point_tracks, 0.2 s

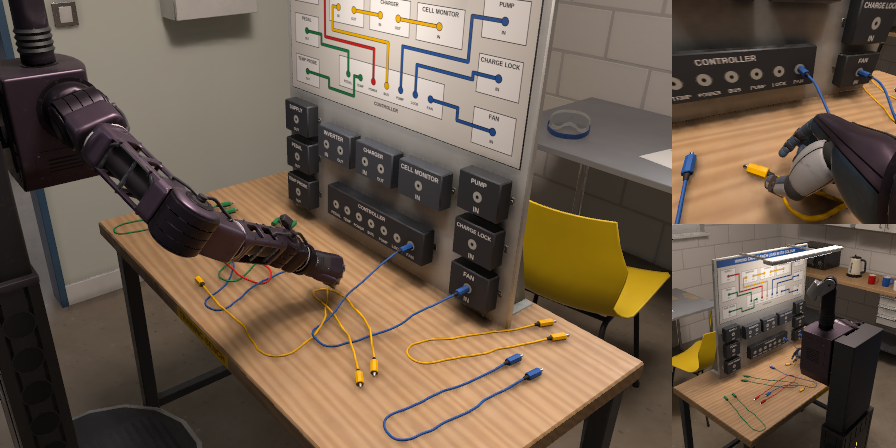R -19 107 1404, -3 40 92, 100 4 2, 15, tips 13 20 105, 13 59 105, 5 36 62, -8 34 56, -18 33 50. Base. Camera 1568, 0 -89 -45
0: (327.6, 252.6, 1.294)
1: (318.2, 271.9, 1.403)
2: (334.3, 272.5, 1.404)
3: (0.013, 0.020, 0.105)
4: (0.013, 0.059, 0.105)
5: (0.005, 0.036, 0.062)
6: (-0.008, 0.034, 0.056)
7: (-0.018, 0.033, 0.050)
base: (0.000, 0.000, 0.000)

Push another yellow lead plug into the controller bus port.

0: (326.2, 255.7, 1.323)
1: (318.7, 274.5, 1.433)
2: (334.7, 274.5, 1.433)
